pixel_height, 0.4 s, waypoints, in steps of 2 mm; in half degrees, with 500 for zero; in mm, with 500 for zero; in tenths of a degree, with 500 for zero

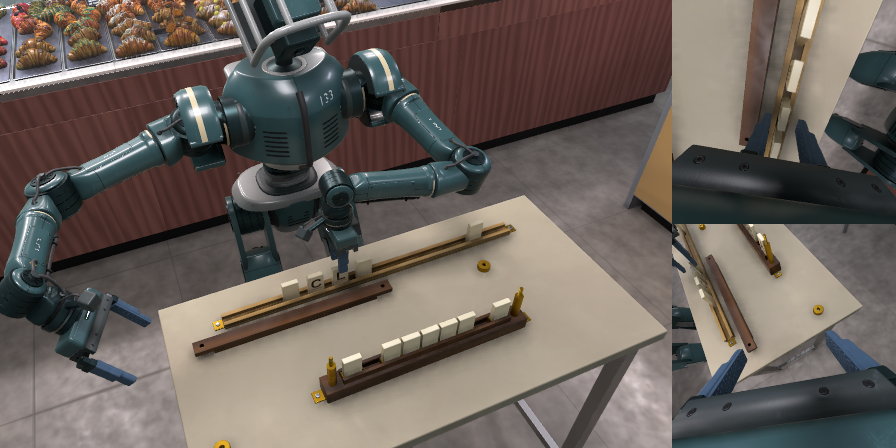R -375 798 565, 65 76 3, 4 0 -100, 110. L -22 901 862, 0 100 0, -38 0 93, 34. Base. Camera 1834, -2 67 74, 100 3 0

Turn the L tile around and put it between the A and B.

R134347518500500499500 L338268453500501500466 B500500500
